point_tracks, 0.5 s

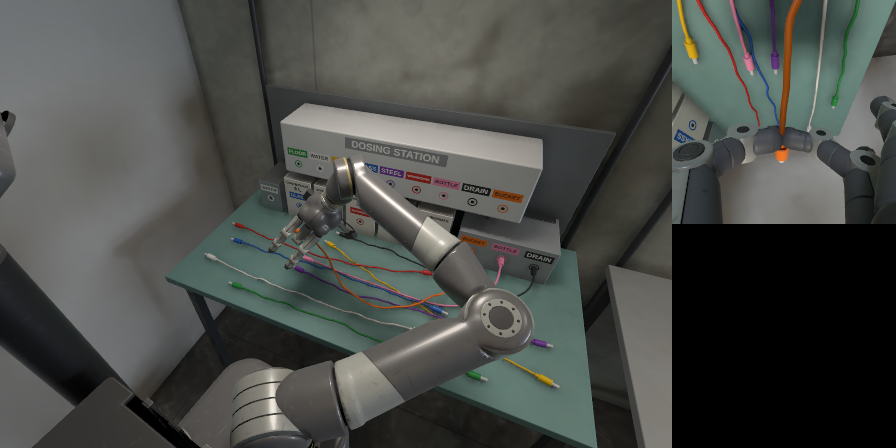R -88 33 958, -43 49 76, -56 51 -65, 0, tips 0 -13 158, 30 95 177, 0 7 161, -30 94 177. Base. Camera 1648, -2 -76 -65
0: (320.8, 212.9, 0.867)
1: (305.8, 233.0, 0.965)
2: (301.3, 236.9, 0.952)
3: (0.000, -0.013, 0.158)
4: (0.030, 0.095, 0.177)
5: (0.000, 0.007, 0.161)
6: (-0.030, 0.094, 0.177)
base: (0.000, 0.000, 0.000)

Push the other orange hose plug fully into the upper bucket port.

0: (354.6, 192.1, 0.790)
1: (334.6, 209.2, 0.895)
2: (329.0, 212.3, 0.884)
3: (0.000, 0.007, 0.144)
4: (0.030, 0.095, 0.176)
5: (0.000, -0.025, 0.135)
